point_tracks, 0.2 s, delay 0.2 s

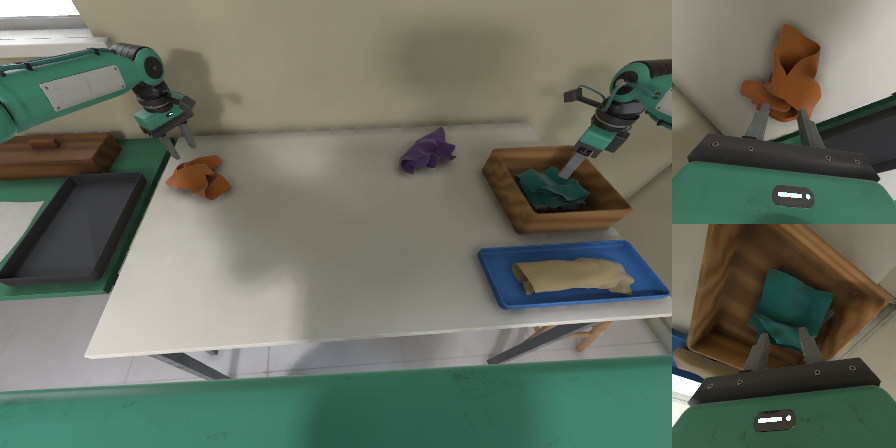R 570 -137 684, 0 60 80, 71 -56 42, 44. L -399 -197 732, 0 59 80, -54 68 -50, 42. Head -3 53. Camera 573, 0 -60 -80
0: (606.6, 123.1, 0.588)
1: (563.7, 173.0, 0.670)
2: (573.1, 160.7, 0.697)
10: (158.8, 104.8, 0.636)
11: (172.3, 154.3, 0.717)
12: (191.6, 141.4, 0.748)
head: (-0.050, 0.923)

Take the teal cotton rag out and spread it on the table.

0: (600.7, 125.0, 0.587)
1: (563.0, 177.3, 0.664)
2: (563.9, 160.1, 0.701)
10: (158.8, 104.9, 0.636)
11: (172.3, 154.4, 0.717)
12: (191.6, 141.4, 0.748)
